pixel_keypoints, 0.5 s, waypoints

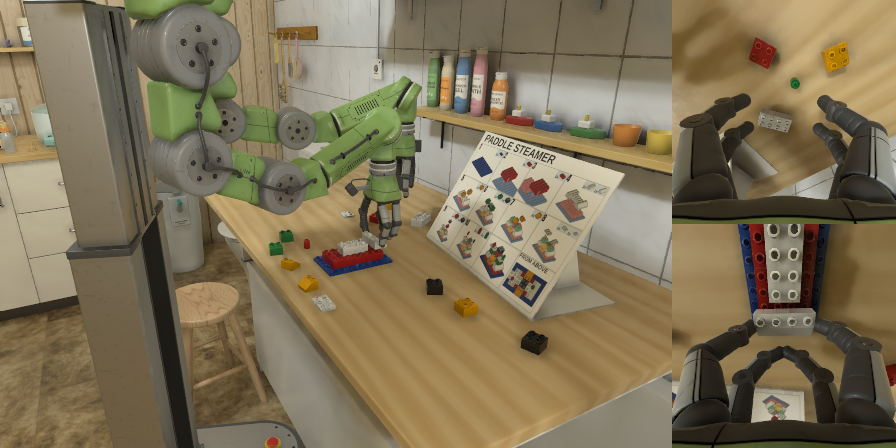R 106 26 1158, 1 93 36, -43 -32 84, 56, tips 18 -35 146, 18 37 146, -18 3 147, -18 -6 146. L 184 -102 1366, 2 93 36, 29 -35 89, 74, tips 19 45 147, 18 -45 147, -18 -45 147, -18 45 147. Base. Camera 1360, -2 -93 -36

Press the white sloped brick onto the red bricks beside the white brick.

R544442499549521505536508494t500534488i500450479m500457464r500543466 L566381499567437496562450502t500500500i500500500m500500500r500500500 B500500500
